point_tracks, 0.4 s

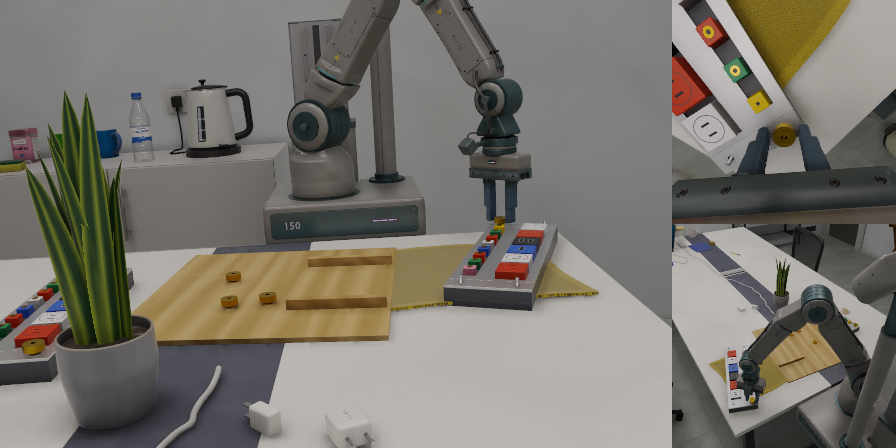R 318 -17 1356, 7 97 22, -66 -12 74, 33. Base. Camera 355, -7 -97 -22
0: (498.5, 152.4, 1.330)
1: (511.4, 215.7, 1.336)
2: (488.4, 212.8, 1.375)
base: (0.000, 0.000, 0.000)

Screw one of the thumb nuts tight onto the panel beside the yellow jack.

0: (498.3, 152.5, 1.330)
1: (513.4, 213.2, 1.356)
2: (485.9, 215.4, 1.355)
